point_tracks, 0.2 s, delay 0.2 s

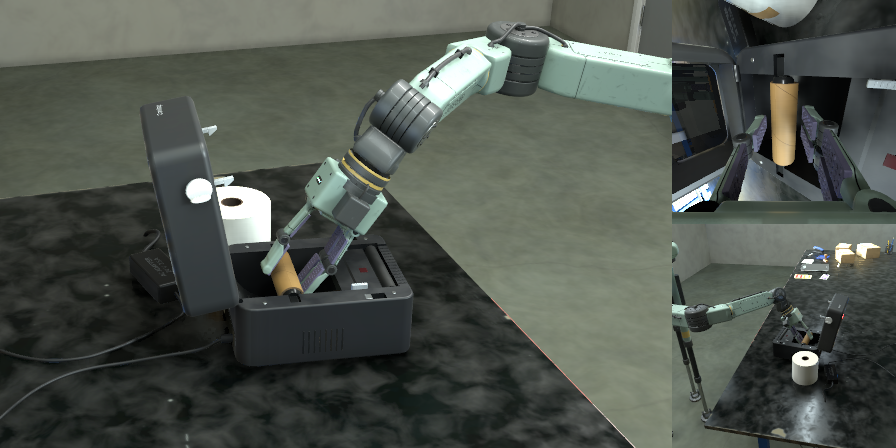R -58 58 1429, -58 77 24, 78 46 42, 45. Camera 768, 3 -90 -44
0: (344.6, 195.5, 1.400)
1: (269.0, 257.5, 1.416)
2: (309.6, 279.9, 1.443)

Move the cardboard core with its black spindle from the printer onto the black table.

0: (344.6, 195.6, 1.400)
1: (275.3, 261.0, 1.420)
2: (303.4, 276.6, 1.439)
